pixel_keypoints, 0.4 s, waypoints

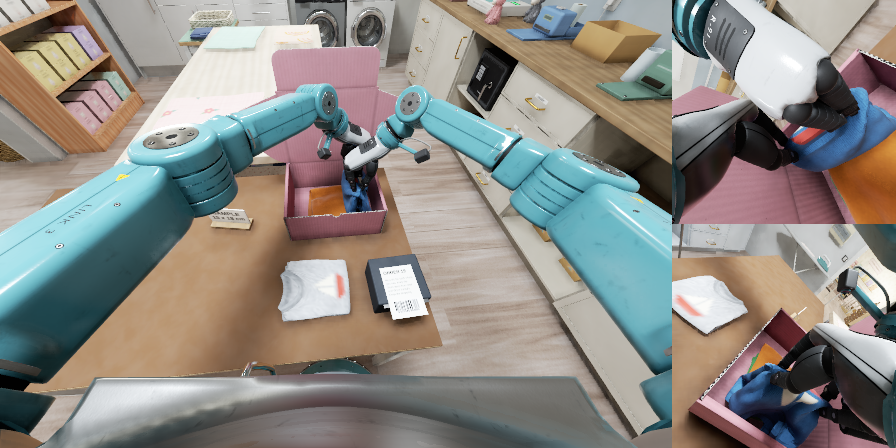R 57 -98 590, -2 59 81, -100 7 -7, 0, tips 15 37 125, 16 54 126, 6 45 63. L 48 -179 641, -9 35 93, -97 20 -16, 0, tips 15 -35 125, 17 -52 126, 7 -45 63. Base. Head 0 54. Camera 1364, 0 -58 -81

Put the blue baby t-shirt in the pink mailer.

R490420589492468574485469573t502523490i505476489m500500500 L495390581483429560489429564t502474490i505524489m500500501
